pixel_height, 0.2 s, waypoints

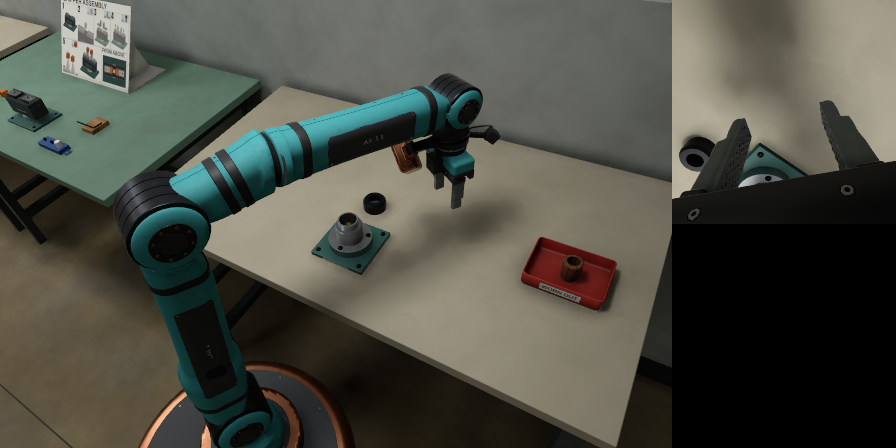R 159 733 797, 0 100 -1, 36 -1 -93, 61. Camera 881, -8 71 70, 99 11 0

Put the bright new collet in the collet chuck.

R412183148500486500500
